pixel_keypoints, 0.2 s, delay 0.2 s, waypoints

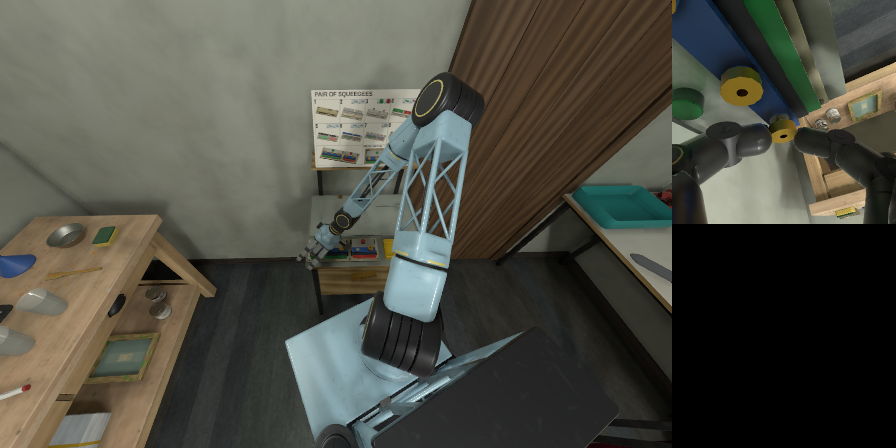R -94 114 1047, -50 52 69, -42 55 -72, 17, tips 0 -22 158, 30 102 173, 0 18 160, -30 103 173. Camera 936, 0 -63 -78

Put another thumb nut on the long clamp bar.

R490520492481533495477537507t500506497i500493503m500491495r500495503
